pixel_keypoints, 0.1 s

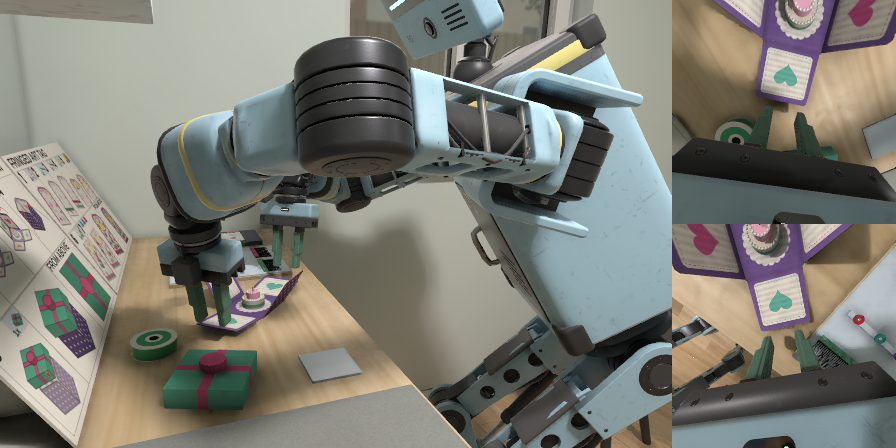R -102 77 938, -7 100 4, -95 -8 31, 30. L -186 136 688, 5 91 42, 94 10 -32, 31. Base. Camera 337, 1 -97 -23

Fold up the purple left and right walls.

R454471501 L363532504
